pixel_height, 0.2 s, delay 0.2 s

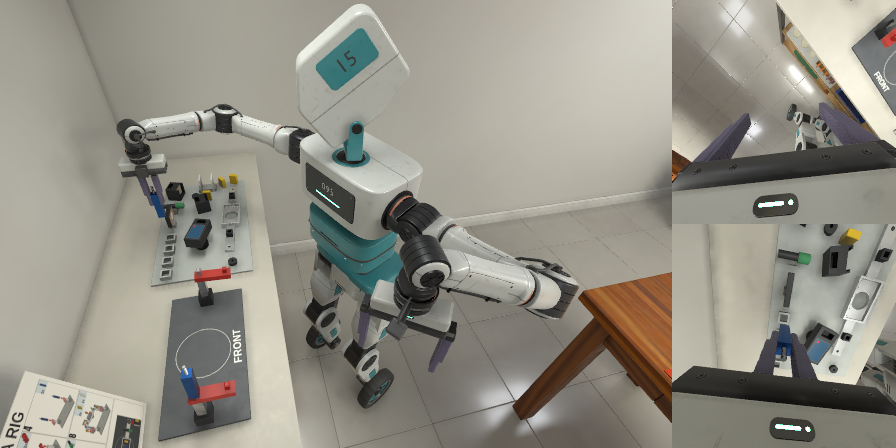R -584 784 964, 0 100 0, 97 0 25, 22. L 146 640 349, 0 100 0, -94 0 35, 128. Base. Camera 989, 3 67 74, 100 -4 0

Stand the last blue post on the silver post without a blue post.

R159198260500500500479 L396350348 B500500500
